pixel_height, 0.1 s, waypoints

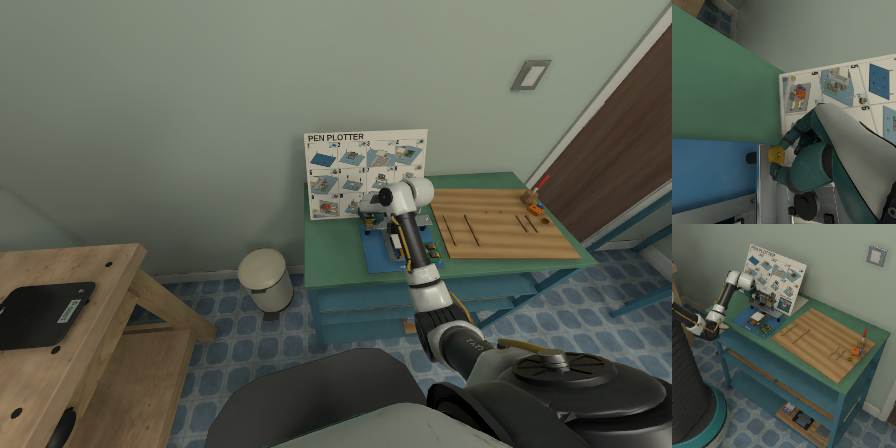R 116 577 505, 11 97 23, -90 0 43, 10, tips 14 31 124, 15 65 126, 6 45 74, -10 41 66, -21 40 60. Base. Head -15 48. Camera 655, 0 76 65, 100 -1 0

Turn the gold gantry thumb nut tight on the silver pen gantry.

R369220078500500500507t502496500i500505500m500499499l499500499 B500500500 E501500
